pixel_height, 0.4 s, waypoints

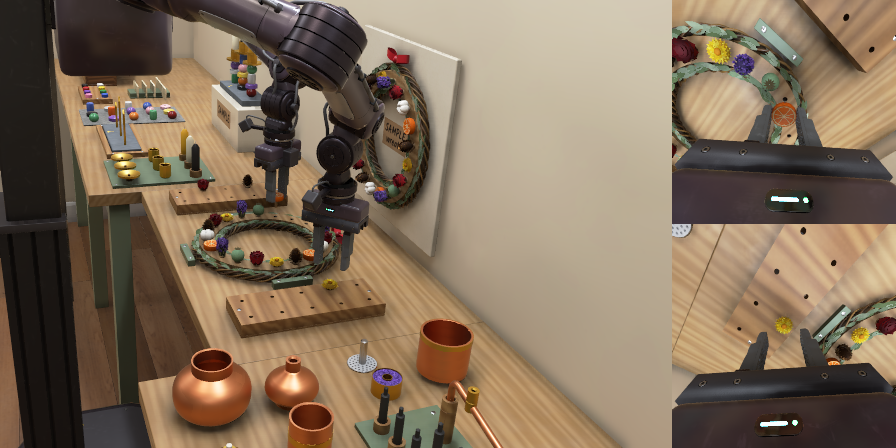R 33 577 1166, 0 100 0, -91 0 42, 42. L -92 584 1492, 0 100 0, 55 0 84, 31. Base. Camera 664, 3 40 92, 100 -7 0

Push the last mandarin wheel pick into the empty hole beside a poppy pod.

R331259087 L275201061500500500469 B500500500
